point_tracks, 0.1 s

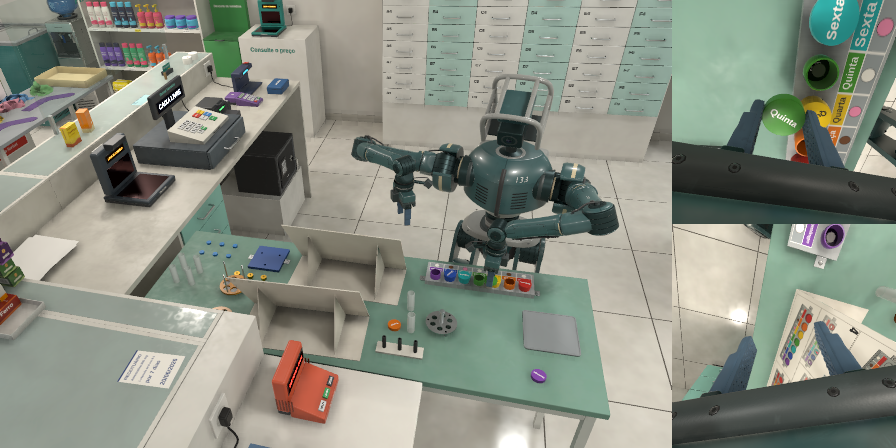R 243 -29 1864, 7 80 60, 22 57 -79, 64. L 538 189 1804, 5 81 59, 40 -56 73, 43. Base. Camera 1335, -6 -80 -60
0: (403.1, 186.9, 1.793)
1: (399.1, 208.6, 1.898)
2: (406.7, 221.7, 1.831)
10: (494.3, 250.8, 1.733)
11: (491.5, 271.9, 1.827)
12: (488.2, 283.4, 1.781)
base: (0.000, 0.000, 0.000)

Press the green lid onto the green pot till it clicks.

10: (486.1, 245.7, 1.766)
11: (483.4, 267.7, 1.856)
12: (480.6, 276.7, 1.819)
